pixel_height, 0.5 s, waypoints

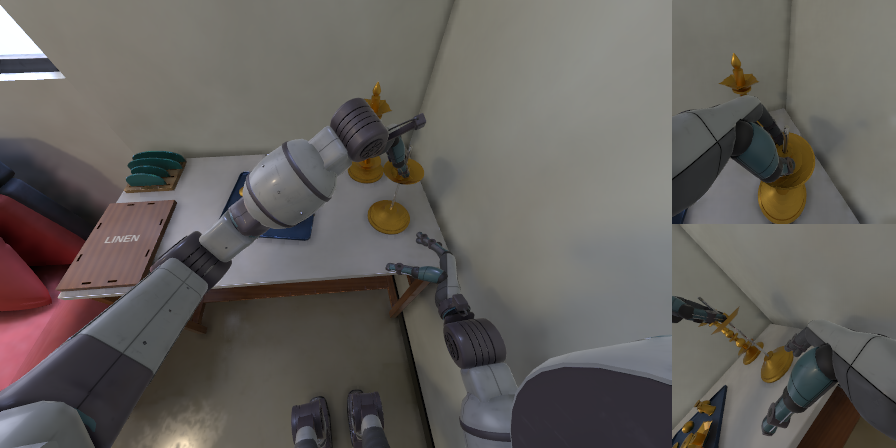R 201 560 290, -66 35 66, 73 8 68, 119, tips 21 -14 152, 30 130 154, 6 130 155. L 184 417 479, 54 84 -3, -5 0 -100, 10, tips 23 -37 153, 24 -79 154, 9 -56 79. Camera 650, 0 82 57, 100 0 0

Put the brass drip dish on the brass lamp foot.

R407251089t500500500i500500500m500500500 L393195111500500500490t501486496i502513496m500501501
